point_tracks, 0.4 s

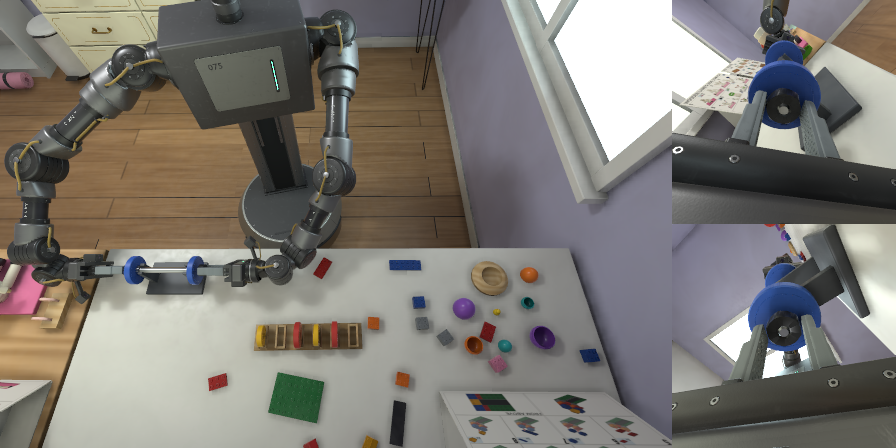R -600 131 919, 100 0 -2, 2 9 100, 37. L -368 130 913, -100 0 3, 3 -2 100, 37. Base. Camera 1692, -2 -45 -90
0: (82.9, 268.9, 0.922)
1: (117.2, 269.5, 0.891)
2: (130.8, 268.5, 0.948)
10: (246.9, 269.2, 0.910)
11: (209.0, 267.4, 0.942)
12: (200.3, 270.6, 0.885)
base: (0.000, 0.000, 0.000)

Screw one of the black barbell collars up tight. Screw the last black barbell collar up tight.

0: (82.6, 269.2, 0.922)
1: (118.3, 261.0, 0.896)
2: (129.4, 277.1, 0.942)
10: (247.3, 269.4, 0.910)
11: (208.9, 259.9, 0.939)
12: (201.3, 279.5, 0.888)
